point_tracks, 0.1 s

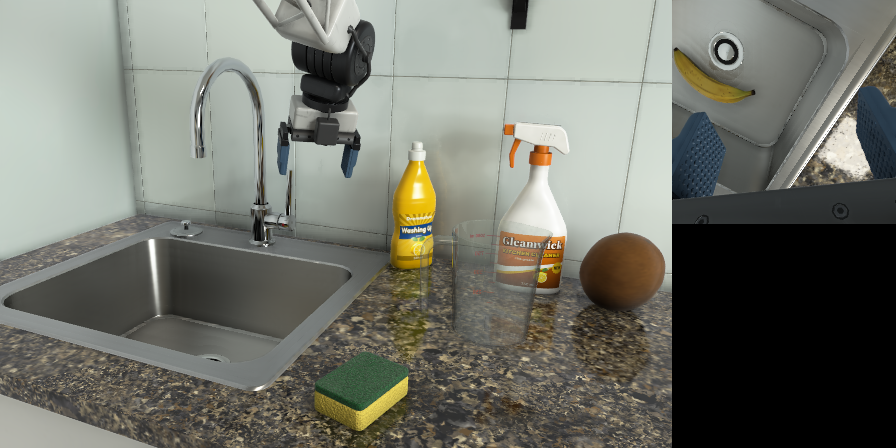R -33 -95 901, -16 82 54, 97 2 25, 94. Camera 366, 1 -96 -28
0: (325.5, 91.7, 0.836)
1: (278.6, 161.5, 0.887)
2: (348.6, 165.1, 0.915)

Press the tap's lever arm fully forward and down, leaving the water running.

0: (315.4, 104.2, 0.886)
1: (269.3, 169.7, 0.931)
2: (333.2, 169.9, 0.975)
